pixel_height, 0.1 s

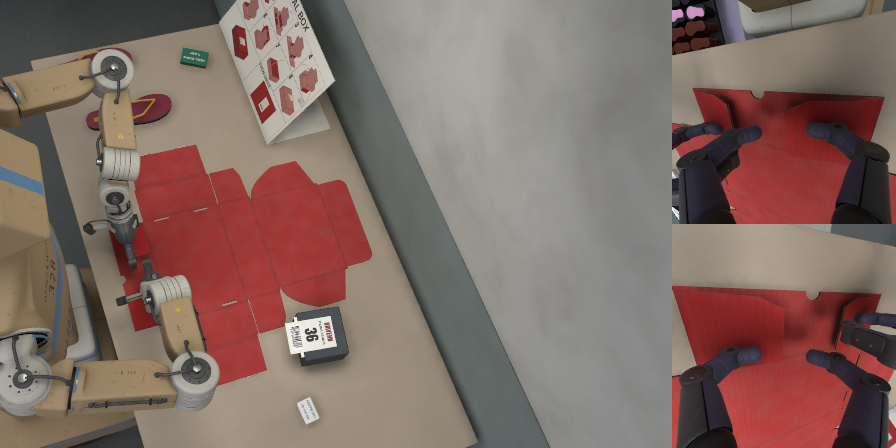R -120 1735 529, -13 93 35, -31 -37 88, 46, tips 0 -32 132, 0 31 131. L -179 1735 605, 13 93 -35, -31 37 88, 47, tips 0 32 132, 0 -31 130. Base. Camera 1760, 18 91 38, 98 -19 0

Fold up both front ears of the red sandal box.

R152289060493500497501t500499500i500500500 L126243060508500502501t500501500i500499500
